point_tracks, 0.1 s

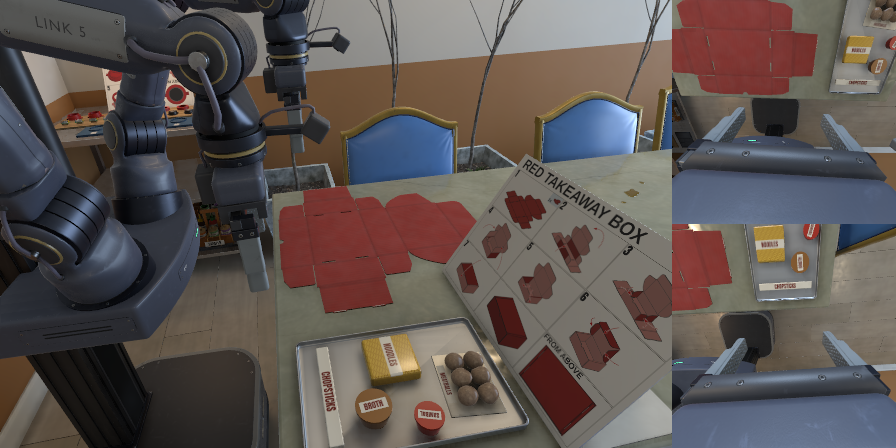R -96 31 478, 7 84 53, 19 51 -84, 110. L -70 -163 709, 5 85 53, 9 53 -85, 110. Base. Camera 571, -5 -85 -52
0: (236.2, 156.2, 0.414)
1: (255.1, 221.0, 0.532)
2: (257.2, 282.3, 0.424)
10: (288.7, 62.0, 0.645)
11: (296.5, 145.5, 0.654)
12: (296.0, 121.6, 0.764)
base: (0.000, 0.000, 0.000)

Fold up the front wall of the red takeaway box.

0: (260.2, 159.8, 0.475)
1: (273.8, 222.7, 0.578)
2: (291.1, 256.2, 0.507)
10: (285.8, 78.7, 0.683)
11: (287.5, 157.9, 0.694)
12: (299.7, 132.0, 0.802)
